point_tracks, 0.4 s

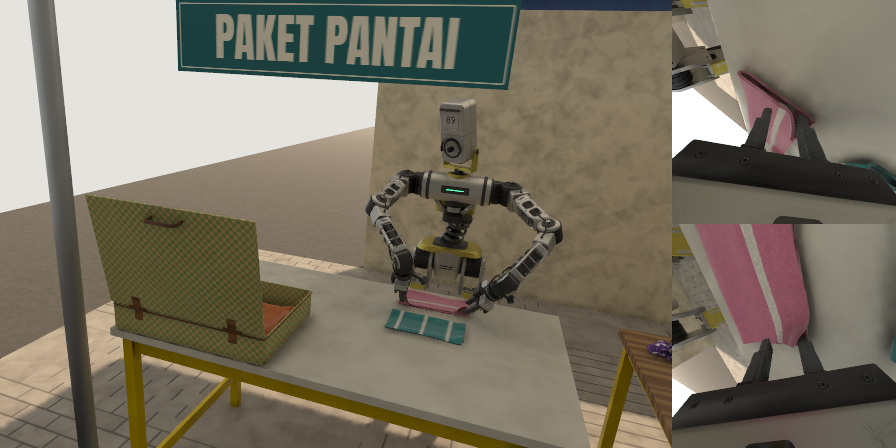R 266 279 1858, 9 73 68, -31 67 -67, 35. L 504 315 1793, -46 51 72, -31 67 -68, 35. Base. Camera 808, 6 -96 -28
0: (402.5, 273.9, 1.776)
1: (403.9, 288.5, 1.876)
2: (400.9, 299.2, 1.840)
10: (489.4, 292.8, 1.706)
11: (466.5, 311.3, 1.774)
12: (468.2, 300.1, 1.811)
base: (0.000, 0.000, 0.000)

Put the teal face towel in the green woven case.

0: (402.4, 273.7, 1.776)
1: (403.9, 288.3, 1.875)
2: (400.9, 299.0, 1.839)
10: (489.3, 292.7, 1.705)
11: (466.4, 311.2, 1.773)
12: (468.1, 299.9, 1.810)
